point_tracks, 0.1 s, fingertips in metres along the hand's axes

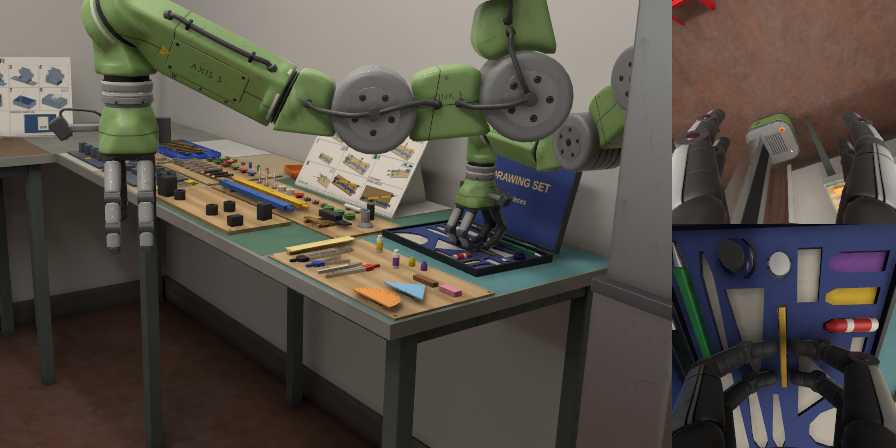R 285 52 1695, -3 96 26, -85 11 -51, 11, tips 18 -14 130, 18 13 130, -18 14 130, -18 -14 130. L -250 2 1018, -2 96 26, -18 -26 95, 126, tips 18 74 147, 18 -74 147, -18 -74 147, -18 74 147. Base. Camera 495, 3 -96 -26
0: (478.2, 191.5, 1.663)
1: (479.7, 247.4, 1.703)
2: (468.0, 249.4, 1.687)
3 thumb: (0.018, -0.014, 0.130)
4 index: (0.018, 0.013, 0.130)
5 middle: (-0.018, 0.014, 0.130)
6 ring: (-0.018, -0.014, 0.130)
10: (128.2, 127.9, 0.987)
11: (135.0, 210.1, 1.087)
12: (129.4, 241.4, 0.949)
13 thumb: (0.018, 0.074, 0.147)
14 index: (0.018, -0.074, 0.147)
15 middle: (-0.018, -0.074, 0.147)
16 ring: (-0.018, 0.074, 0.147)
base: (0.000, 0.000, 0.000)

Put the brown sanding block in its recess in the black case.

0: (475.2, 186.5, 1.649)
1: (476.7, 242.9, 1.689)
2: (465.0, 244.9, 1.673)
4 index: (0.018, 0.014, 0.130)
10: (128.1, 128.0, 0.987)
11: (135.0, 210.1, 1.087)
12: (129.3, 241.5, 0.949)
